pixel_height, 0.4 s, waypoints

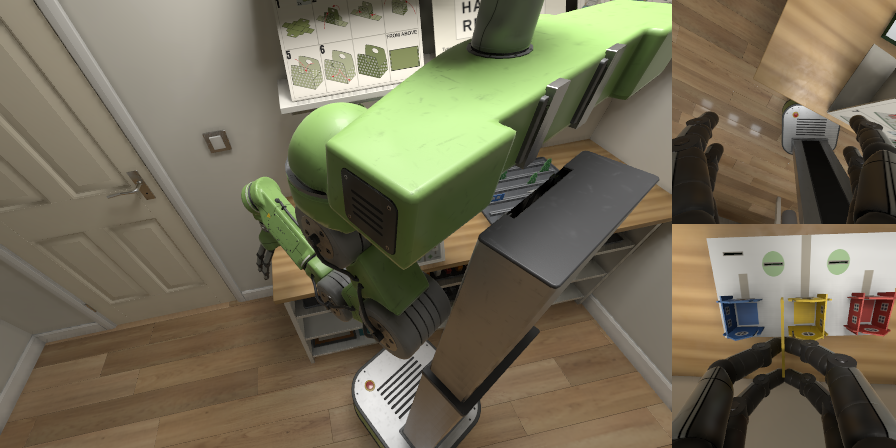R 29 770 991, 1 100 0, -97 1 -24, 0, tips 19 -7 146, 18 6 146, -18 5 146, -18 -5 146. L -225 713 544, 0 100 0, 80 0 60, 126, tips 18 74 147, 18 -74 147, -18 -74 147, -18 74 147. Base. Camera 932, -7 73 68, 100 10 0

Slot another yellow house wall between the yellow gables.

R357179141500500501500t500513494i500480490m500482491r500519490 L284258219500500500500 B500500500
